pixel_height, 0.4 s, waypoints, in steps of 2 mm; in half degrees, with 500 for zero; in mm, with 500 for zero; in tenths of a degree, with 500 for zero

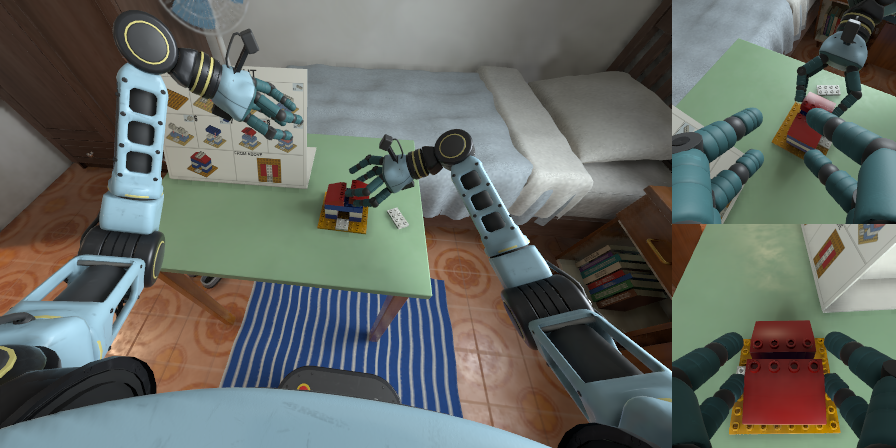R 49 434 420, -82 56 12, 15 0 99, 58, tips 19 -37 131, 19 37 131, -19 38 131, -19 -38 131. L -93 275 442, 72 64 26, 34 0 -94, 31, tips 19 24 131, 19 -23 131, -19 -24 131, -19 24 131. Base. Camera 1260, 0 82 58, 100 0 0

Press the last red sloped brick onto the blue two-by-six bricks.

R350186412500498500501t500500500i500500500m500492499r500508499 L287119493500500500501t500500499i500500500m500500500r500500500 B500500500
